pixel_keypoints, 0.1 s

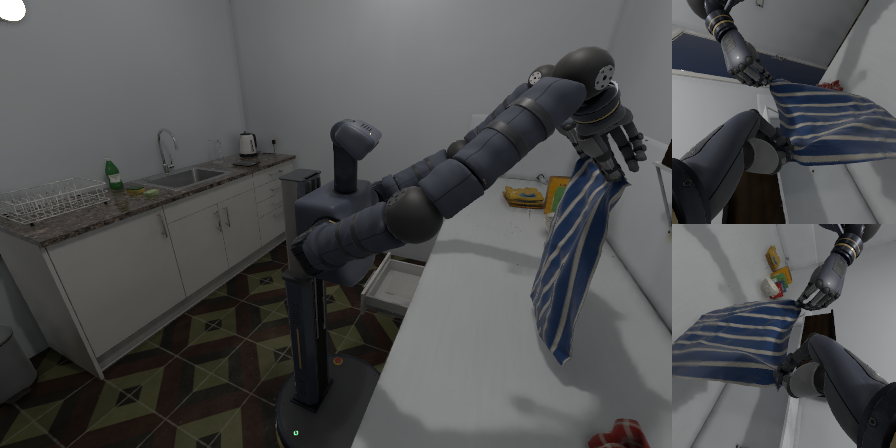R 502 -90 548, 54 84 9, 50 -41 76, 0, tips 15 44 123, 21 47 125, 8 52 127, -13 47 121, -27 49 110. L 602 -175 732, 54 84 9, 38 -33 86, 0, tips 15 -41 124, 22 -53 126, 3 -46 125, -12 -47 122, -28 -49 109. Base. Camera 1525, -1 -91 -41

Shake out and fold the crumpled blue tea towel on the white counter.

R744338500775428496773421504t506536479i497479489m497487493r500500500l500500500 L723326500t505462478i495527487m503509495r500500500l500499500
